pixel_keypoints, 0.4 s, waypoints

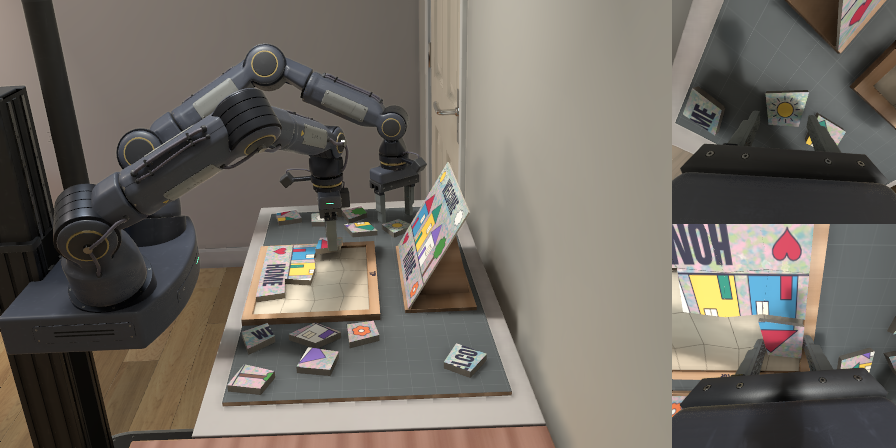R -10 33 1554, 6 92 39, -8 -38 92, 54. L 142 -25 1681, 6 92 40, -85 25 -45, 68. Base. Camera 697, -6 -92 -39

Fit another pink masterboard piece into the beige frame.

R491451503495536506492517501 L557412500 B500500500
